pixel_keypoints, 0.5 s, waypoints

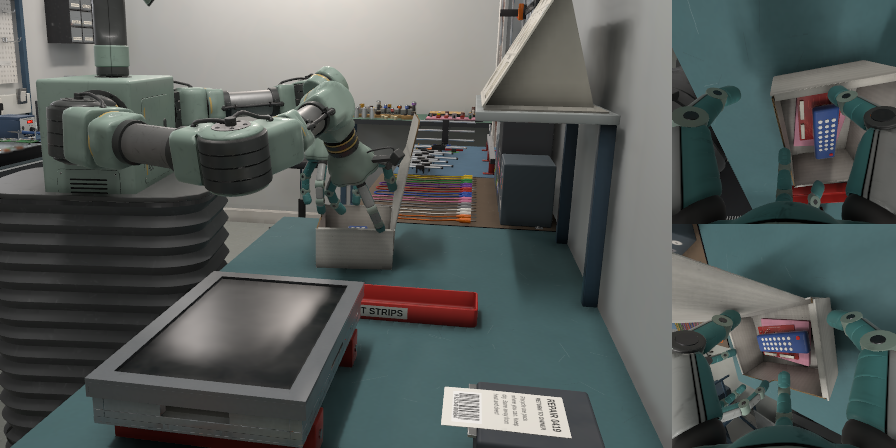R 66 -34 1333, 34 68 65, -67 66 -33, 106, tips 0 -61 147, 53 30 147, -53 31 147. L -17 -48 1501, 2 97 23, 96 -8 28, 108, tips 0 62 146, 53 -31 147, -54 -30 146. Base. Camera 404, 1 -97 -24

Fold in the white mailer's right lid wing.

R488397483529437489474495493t500497500i500500500m500500500 L491375497517457498464461499t500501501i500500500m506502501 B500500500
